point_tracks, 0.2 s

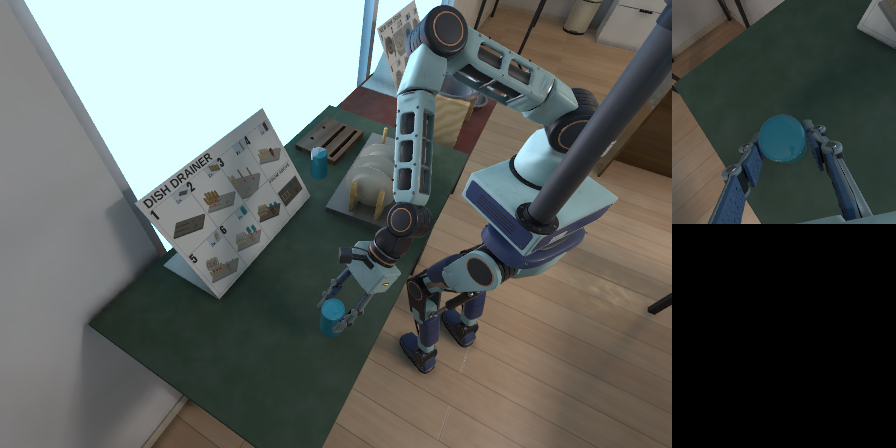R -5 200 781, -52 74 43, -52 -68 52, 53. Base. Camera 796, 4 -64 -77
0: (362.3, 276.0, 0.729)
1: (341.1, 325.2, 0.762)
2: (324.5, 299.0, 0.800)
base: (0.000, 0.000, 0.000)

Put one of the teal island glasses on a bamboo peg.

0: (362.8, 272.8, 0.720)
1: (340.2, 320.9, 0.756)
2: (325.6, 298.0, 0.789)
